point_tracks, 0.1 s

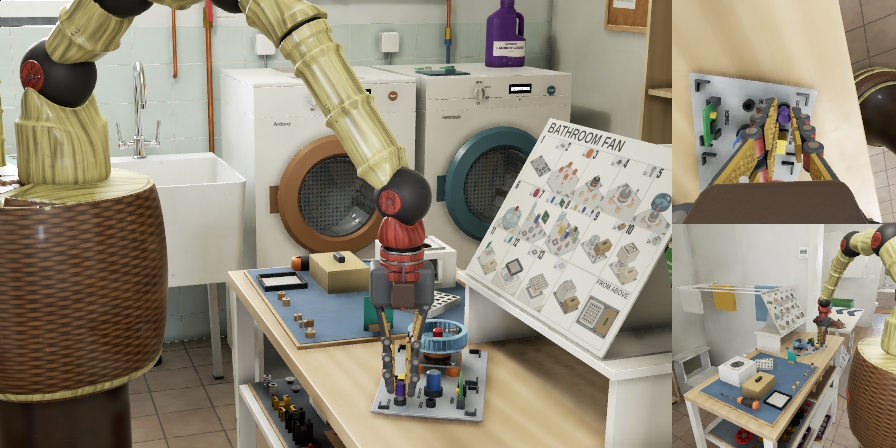R 96 231 1443, 0 97 24, -100 0 0, 14. Base. Camera 616, 0 -97 -24
0: (400.4, 301.5, 1.414)
1: (410.9, 378.3, 1.443)
2: (387.8, 378.4, 1.443)
base: (0.000, 0.000, 0.000)

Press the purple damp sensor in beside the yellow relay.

0: (400.4, 304.7, 1.416)
1: (408.4, 381.4, 1.445)
2: (390.2, 381.4, 1.445)
